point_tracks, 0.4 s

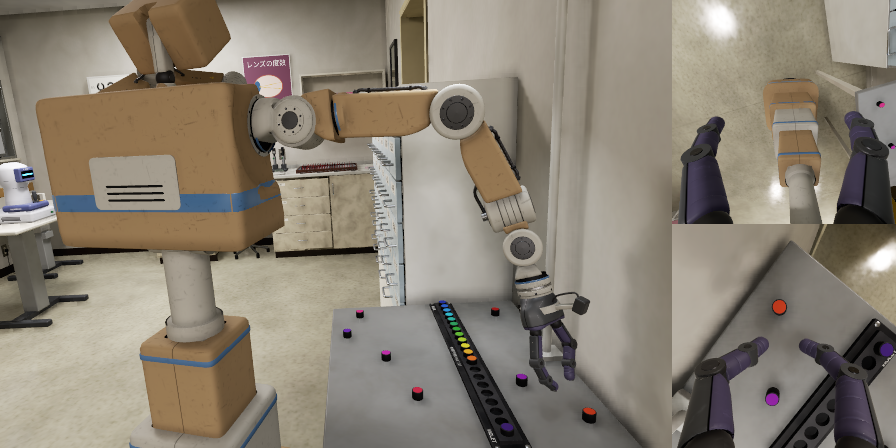R 392 268 796, 25 96 -8, -83 17 -53, 32, tips 0 -25 146, 0 24 147. L -266 -100 1371, 6 97 22, 96 1 -29, 126, tips 0 75 146, 0 -74 147. Base. Camera 523, -6 -97 -22
0: (539.6, 308.9, 0.806)
1: (567.7, 371.0, 0.810)
2: (550.7, 381.5, 0.782)
3: (0.000, -0.025, 0.146)
4: (0.000, 0.024, 0.147)
10: (242.4, 149.4, 1.344)
11: (268.7, 189.4, 1.350)
12: (225.1, 190.0, 1.392)
13: (0.000, 0.075, 0.146)
14: (0.000, -0.074, 0.147)
base: (0.000, 0.000, 0.000)

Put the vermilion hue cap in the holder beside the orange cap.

0: (555.4, 327.2, 0.780)
1: (592.5, 388.4, 0.780)
2: (581.1, 402.3, 0.746)
4: (0.000, 0.025, 0.147)
10: (242.5, 149.5, 1.345)
11: (268.7, 189.4, 1.350)
12: (225.1, 190.0, 1.393)
